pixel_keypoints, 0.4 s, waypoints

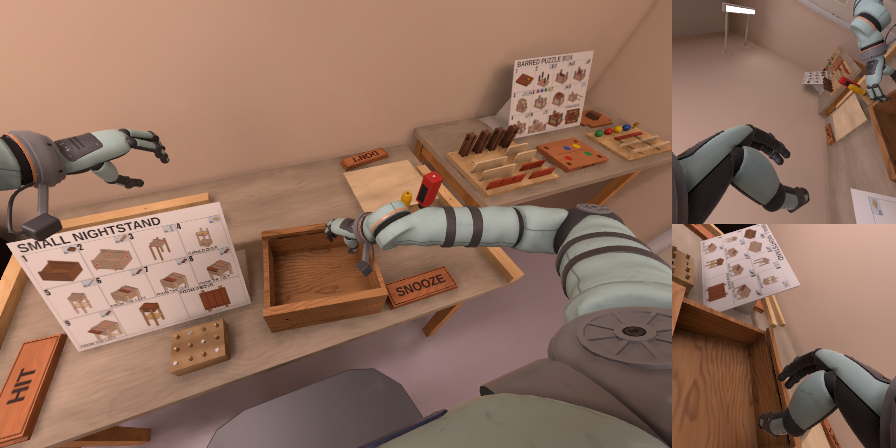R 13 48 638, -1 50 87, -79 -54 30, 44, tips 13 11 104, 18 67 105, 3 67 105. L -303 -89 427, 4 16 99, -63 77 -10, 42, tips 13 -12 104, 18 -66 105, 4 -67 105. Base. Head -19 47. Camera 1443, 2 -63 -77

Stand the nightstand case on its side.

R526481547534522552507510534t500500500i500500500m500500500 L340470793361514712390488715t500500500i500500500m500500500 B500500500
